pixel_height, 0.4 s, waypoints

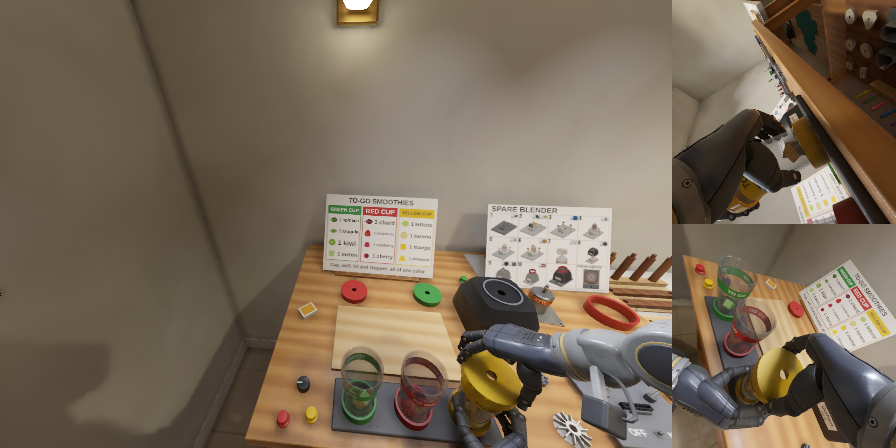R 286 449 216, 0 100 -1, -59 1 81, 83, tips 15 0 125, 25 98 126, 7 98 125, -9 41 57, -21 40 53. L 286 547 212, 8 18 98, -100 -1 9, 57, tips 15 -10 125, 21 -82 125, 4 -84 126, -12 -85 121, -28 -87 110. Base. Camera 614, 0 50 87, 100 0 0

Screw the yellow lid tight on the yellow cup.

R491377162500563500485t504554489i497472501m499472497r499501499l500501498 L476404066500500500486t505440475i499536490m501522494r500509499l500501500 B500500500
